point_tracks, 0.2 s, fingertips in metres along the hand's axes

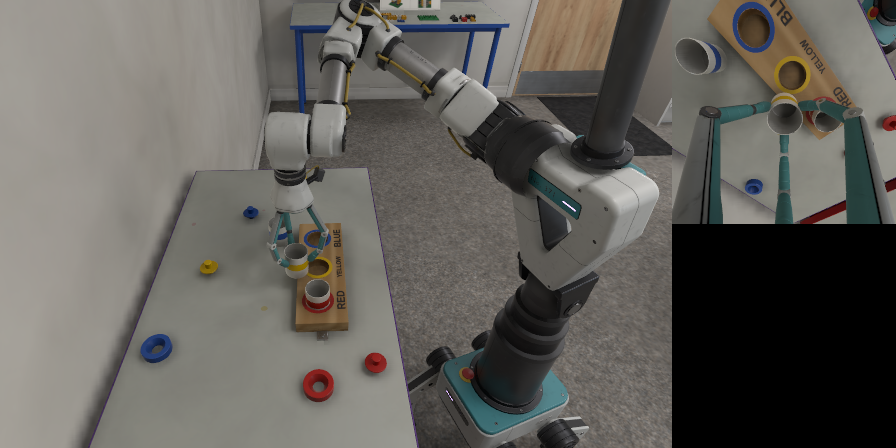R -88 68 917, -1 76 64, 35 61 -71, 46, tips 0 -29 199, 26 16 199, -25 15 199. Base. Camera 745, 0 -76 -65
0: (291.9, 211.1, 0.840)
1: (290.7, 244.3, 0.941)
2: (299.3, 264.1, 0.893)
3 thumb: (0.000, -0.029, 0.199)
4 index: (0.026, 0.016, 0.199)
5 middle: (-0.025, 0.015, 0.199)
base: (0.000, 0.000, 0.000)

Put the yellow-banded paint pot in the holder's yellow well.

0: (310.5, 204.0, 0.861)
1: (308.8, 239.0, 0.957)
2: (316.0, 253.8, 0.921)
3 thumb: (0.000, -0.016, 0.195)
4 index: (0.009, 0.005, 0.194)
5 middle: (-0.009, 0.005, 0.194)
